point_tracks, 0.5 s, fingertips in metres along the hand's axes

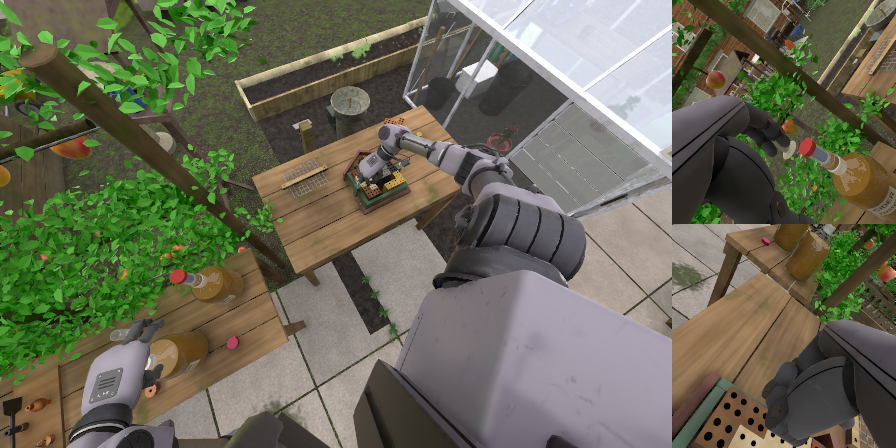R 138 -174 945, 0 37 93, -87 46 -18, 0, tips 32 55 87, 21 51 126, 5 45 82, -11 41 79, -27 40 78. L -377 259 470, -29 17 94, 18 98 -12, 72, tips 15 -4 124, 24 -90 126, 5 -90 125, -11 -40 66, -27 -38 59. Base. Head -60 69. Camera 954, 0 -36 -93
0: (372.0, 164.5, 0.833)
1: (369.7, 180.8, 0.947)
2: (365.7, 182.8, 0.943)
3 thumb: (0.032, 0.055, 0.087)
4 index: (0.021, 0.051, 0.126)
5 middle: (0.005, 0.045, 0.082)
6 ring: (-0.011, 0.041, 0.079)
7 little: (-0.027, 0.040, 0.078)
10: (119.9, 372.7, 0.357)
11: (157.0, 369.4, 0.464)
12: (153.6, 323.8, 0.475)
13 thumb: (0.015, -0.004, 0.124)
14 index: (0.024, -0.090, 0.126)
15 middle: (0.005, -0.090, 0.125)
16 ring: (-0.011, -0.040, 0.066)
17 little: (-0.027, -0.038, 0.059)
base: (0.000, 0.000, 0.000)
head: (-1.050, 1.200)

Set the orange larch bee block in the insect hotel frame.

0: (373.4, 162.5, 0.838)
1: (371.0, 178.9, 0.951)
2: (366.9, 180.6, 0.948)
3 thumb: (0.021, 0.044, 0.080)
4 index: (0.021, 0.047, 0.125)
5 middle: (0.005, 0.043, 0.074)
6 ring: (-0.011, 0.040, 0.066)
7 little: (-0.027, 0.037, 0.060)
10: (119.9, 372.7, 0.357)
11: (157.0, 369.4, 0.464)
12: (153.5, 323.8, 0.475)
